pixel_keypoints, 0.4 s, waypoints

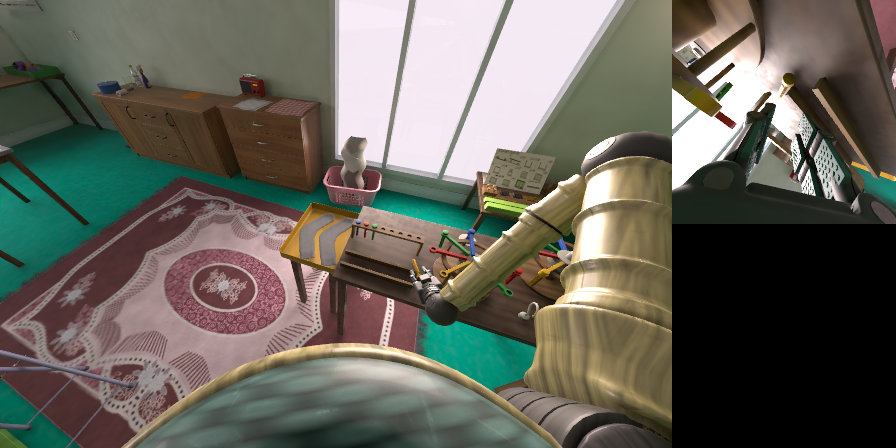R 322 199 869, 10 -19 98, -93 35 16, 33. Base. Head -8 46. Camera 871, 0 -69 -72

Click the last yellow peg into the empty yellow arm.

R602624531592587522579589507 E501500
